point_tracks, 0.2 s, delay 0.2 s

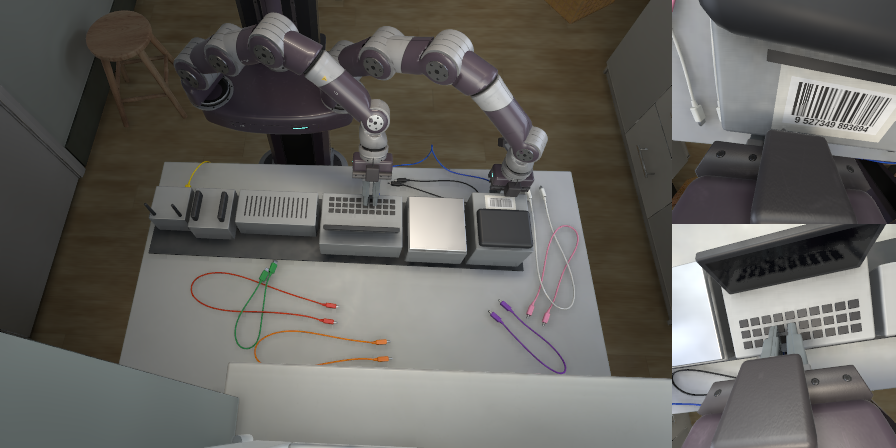R 88 -64 1166, -1 81 59, -100 -5 5, 13. L 435 -66 1219, 0 50 86, -100 -5 3, 28. Base. Camera 1139, -2 -41 -91
0: (372.0, 156.3, 1.095)
1: (375.7, 198.4, 1.165)
2: (362.9, 197.9, 1.167)
10: (512.9, 171.2, 1.115)
11: (488.6, 197.7, 1.220)
12: (506.8, 198.7, 1.218)
base: (0.000, 0.000, 0.000)

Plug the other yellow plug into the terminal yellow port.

0: (371.6, 131.9, 1.090)
1: (376.6, 175.4, 1.161)
2: (363.9, 175.0, 1.163)
10: (512.7, 170.8, 1.115)
11: (488.5, 197.4, 1.220)
12: (506.7, 198.4, 1.218)
base: (0.000, 0.000, 0.001)
